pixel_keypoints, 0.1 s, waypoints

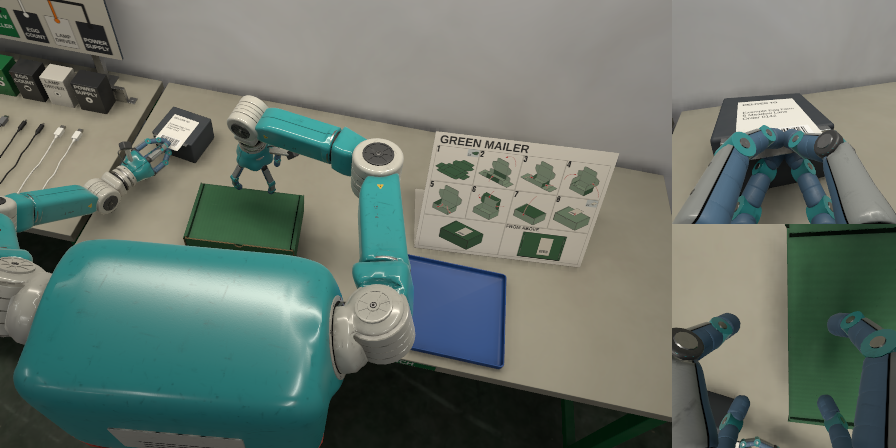R -185 -118 1270, -4 44 90, -79 53 -30, 92, tips 0 -53 123, 52 0 123, 0 52 123, -53 0 123. L -447 -207 1400, 58 -65 49, 61 -5 -79, 1, tips 0 7 123, 7 0 123, 0 -7 123, -7 0 123. Base. Camera 1983, 6 -57 -82

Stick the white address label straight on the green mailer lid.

R417381500442406501401443499t500499500i501500500m500500500r500500500 L295422500330381502328382498t500491495i487500493m500512494r511500493 B500500500
